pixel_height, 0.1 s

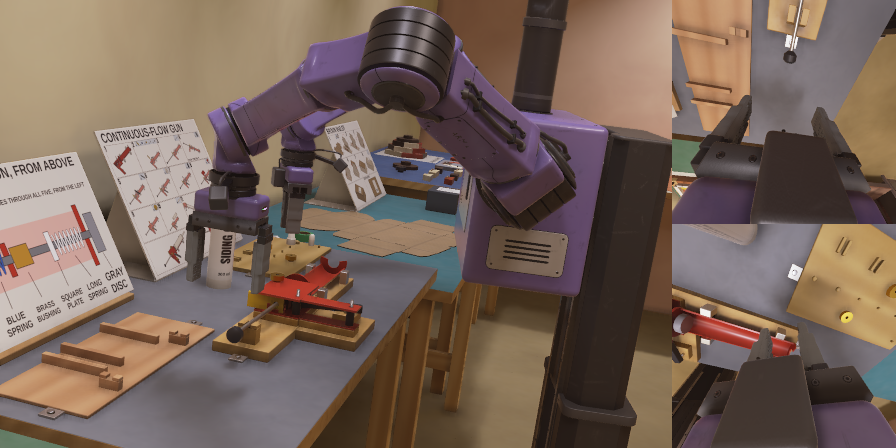R -49 377 1700, 0 100 0, -26 0 96, 38. L -117 347 1174, 1 100 1, 96 0 -28, 87. Base. Camera 492, 2 21 98, 99 -12 0

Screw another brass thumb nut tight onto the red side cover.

R291223107500476500500 L225276145 B500500500
